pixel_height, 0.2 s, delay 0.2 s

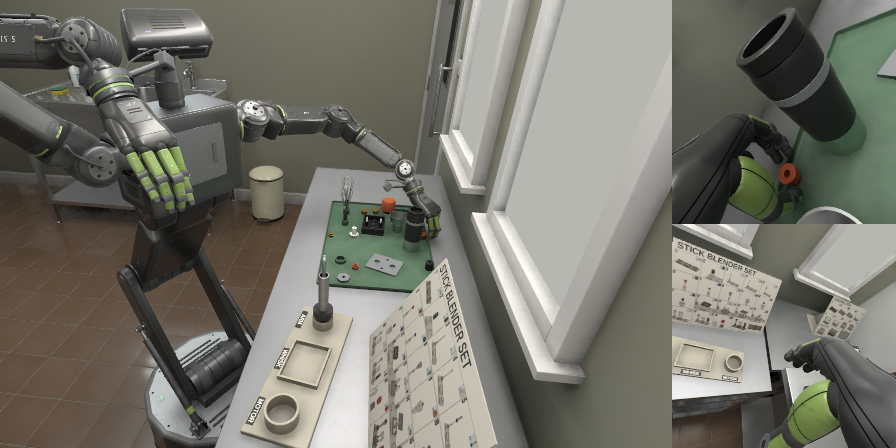R -262 278 566, 0 100 0, 78 0 -63, 96, tips 15 -12 123, 21 106 124, 4 106 125, -13 107 122, -28 104 102. L 319 696 1127, 8 99 -8, -63 11 77, 35, tips 15 -22 124, 24 -72 125, 6 -72 125, -9 -40 66, -22 -39 59. Base. Camera 721, 2 51 86, 100 -3 0

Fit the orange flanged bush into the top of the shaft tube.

R163187443 L423233026500500500477t500489500i500512500m500509500r500500500l500500500 B500500500
